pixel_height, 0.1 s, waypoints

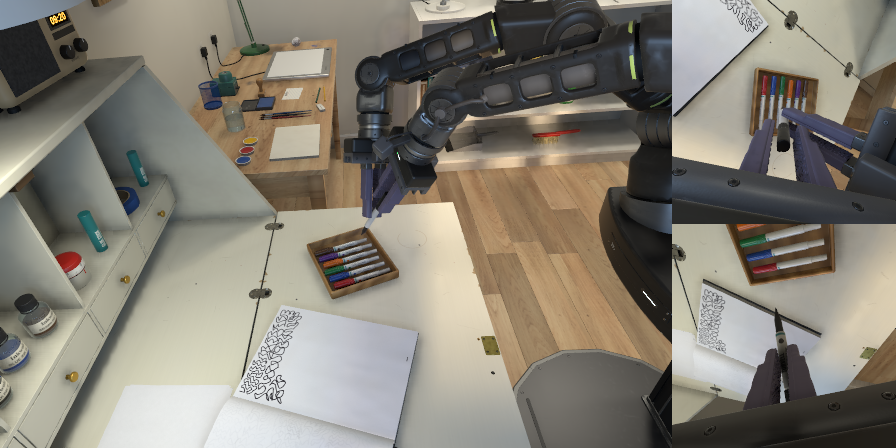R 28 540 726, -9 87 -48, 91 26 31, 10. L 49 494 698, -35 88 32, -19 -40 90, 24. Camera 758, -5 61 79, 100 8 0

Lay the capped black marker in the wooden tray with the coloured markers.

R371211218500499500490 L383199264500500501476
